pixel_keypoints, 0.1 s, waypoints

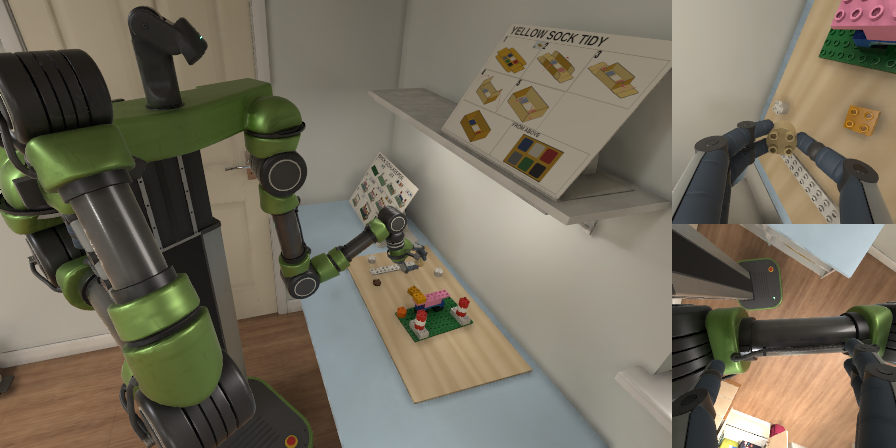R -311 49 480, -2 84 54, 76 36 -54, 126, tips 0 -75 146, 12 74 147, -12 74 147. L 294 135 1299, 67 39 63, -50 87 -1, 22, tips 0 19 144, 12 -19 146, -12 -19 147. Base. Camera 1699, 2 -84 -54

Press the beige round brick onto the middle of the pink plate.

R232431501245522500291591500 L570537472585568467584558479t500474487i500522491m500523490 B500500499
